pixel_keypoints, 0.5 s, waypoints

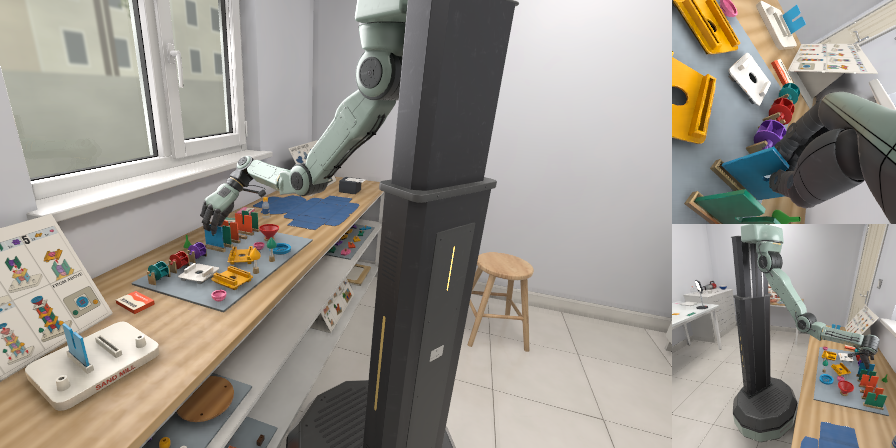R -452 15 1341, -42 84 36, -34 22 -91, 0, tips 19 46 148, 31 64 150, 8 65 149, -13 48 74. Base. Camera 595, 4 -94 -35

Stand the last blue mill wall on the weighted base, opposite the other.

R382449434374493438371495437t501511496i498495498m499496498r500502495 B500500500
